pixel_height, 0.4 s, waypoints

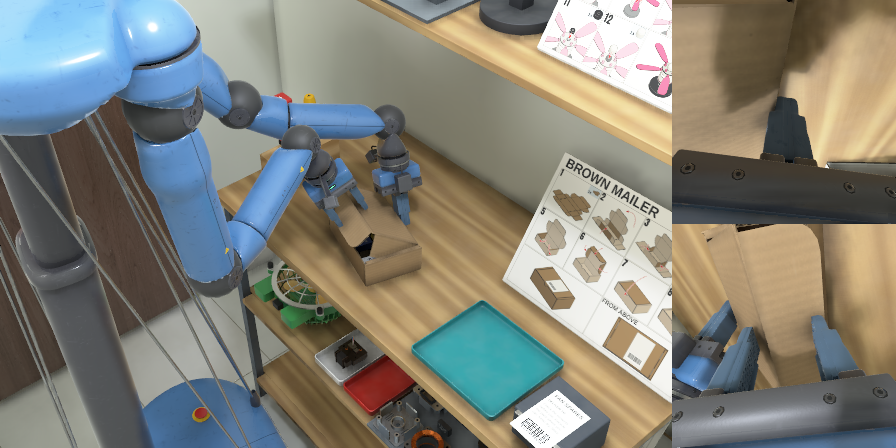R -28 1152 1371, 39 91 16, -84 42 -34, 54. L 90 1224 1424, 13 94 -31, 93 0 37, 0. Base. Camera 1282, -3 65 76, 100 5 0

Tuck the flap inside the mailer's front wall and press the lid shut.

R355216108500500499499 L402218057500500500503 B500500500
